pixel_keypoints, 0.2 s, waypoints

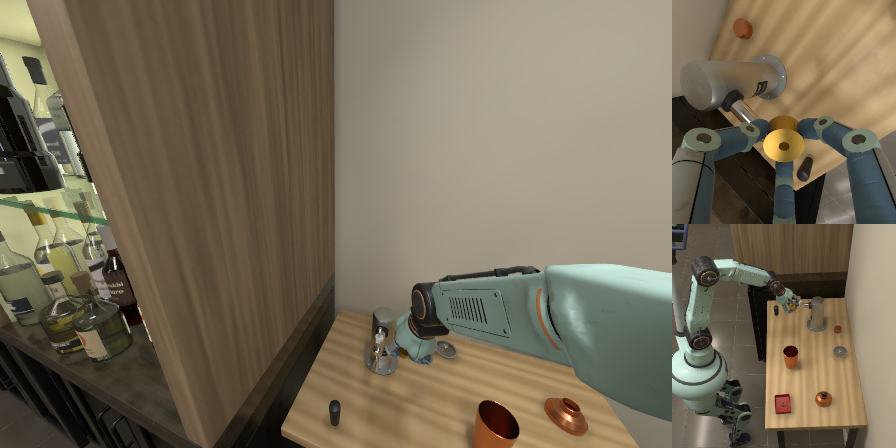R 175 318 571, -3 71 70, -22 68 -70, 29, tips 0 -23 146, 20 11 146, -19 11 146. Camera 727, 0 -94 -34

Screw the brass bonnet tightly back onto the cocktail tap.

R565612560555643525556661540t500515493i480489489m519489489
